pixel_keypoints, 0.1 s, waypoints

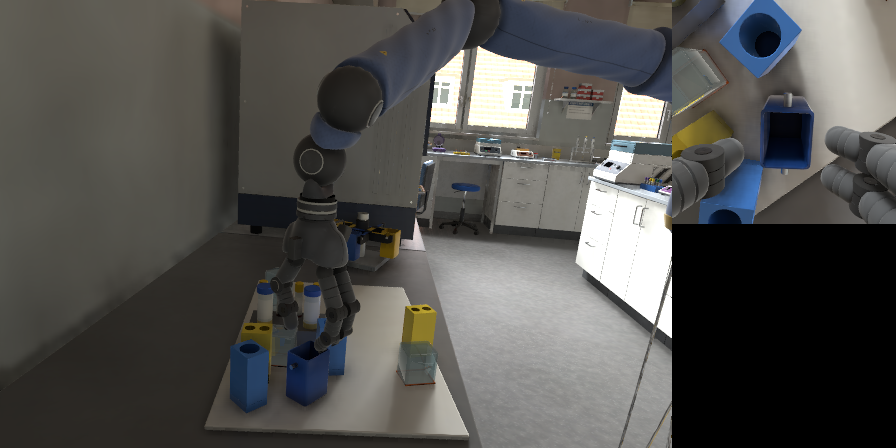R -42 162 745, -7 97 24, 76 21 -62, 57, tips 0 -41 176, 15 39 178, -15 39 178. Base. Camera 463, 7 -97 -24

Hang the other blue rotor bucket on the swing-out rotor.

R477548502457644500490668503t500500500i500500500m500500500 B500500500
